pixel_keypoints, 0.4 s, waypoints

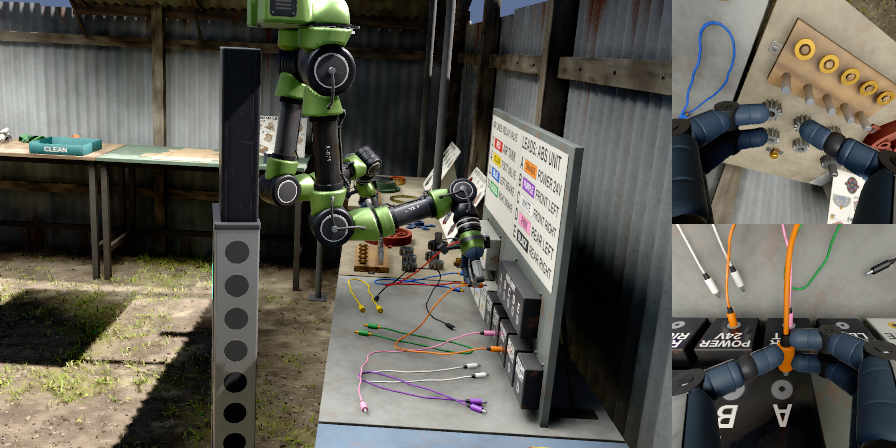R 355 162 1823, 13 96 26, -7 -25 97, 4, tips 0 -9 126, 12 12 130, -12 12 131. L 122 -17 2483, 20 92 33, -35 -24 90, 24, tips 0 21 129, 12 -20 130, -12 -20 131. Base. Camera 766, 5 -97 -24

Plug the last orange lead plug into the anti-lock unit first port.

R639530499642598501641595497t500514490i500485491m500484490 L527443500530488502536493498t500500499i500499500m500500500 B500500500
